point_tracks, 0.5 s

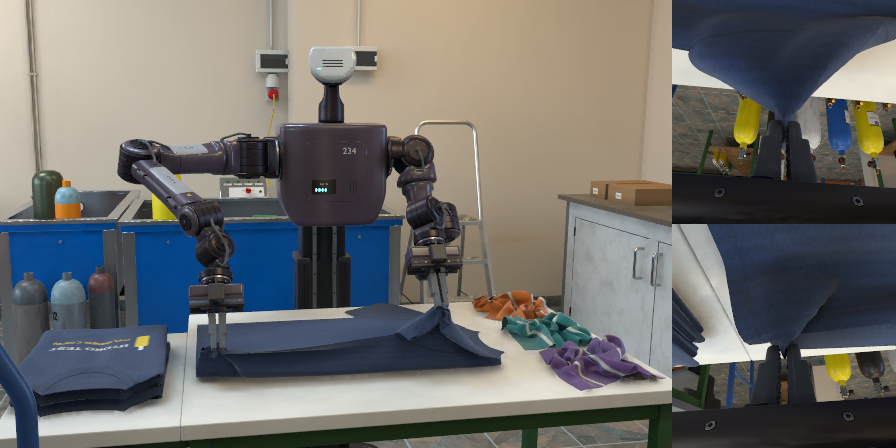R -237 240 1426, 11 89 -45, 98 -3 18, 5. L 217 162 1466, 10 89 -45, 98 -2 18, 4. Base. Camera 1349, 0 -99 -16
0: (215.2, 287.1, 1.480)
1: (210.6, 343.0, 1.424)
2: (223.3, 342.3, 1.428)
10: (430.5, 249.0, 1.520)
11: (445.7, 301.3, 1.468)
12: (434.5, 301.8, 1.464)
base: (0.000, 0.000, 0.000)

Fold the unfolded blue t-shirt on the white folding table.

0: (214.2, 281.8, 1.512)
1: (209.3, 335.6, 1.453)
2: (222.3, 334.9, 1.458)
10: (421.6, 240.6, 1.581)
11: (436.4, 290.0, 1.526)
12: (425.0, 290.5, 1.522)
